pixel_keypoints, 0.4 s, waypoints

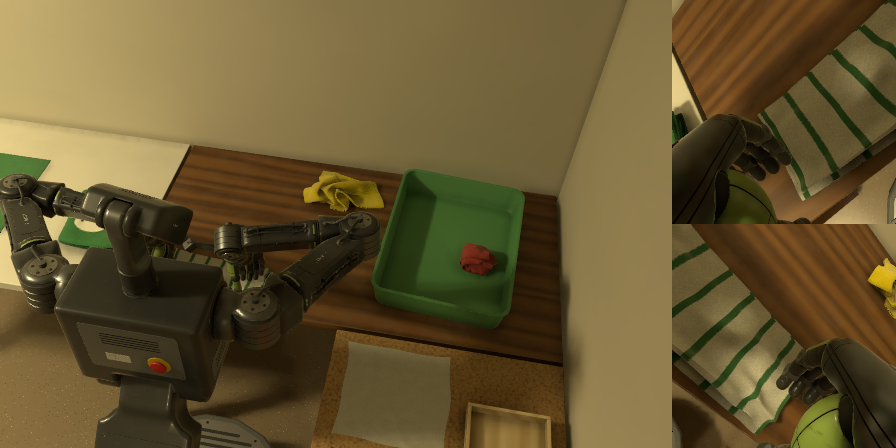R -235 150 1769, 3 85 52, 12 -52 84, 50, tips 15 14 124, 21 79 125, 4 80 125, -12 79 122, -27 81 109. L -449 113 1800, -17 85 50, -24 46 -86, 50, tips 15 -14 125, 21 -79 125, 4 -79 125, -12 -79 122, -28 -81 109. Base. Camera 2248, 2 -69 -72

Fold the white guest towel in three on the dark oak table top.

R413513530412579538418555531t500502500i500497500m500497500r500497500l500498500 L336490530333554539344534532t500497500i500502501m499501500r500503500l500502500 B500500500
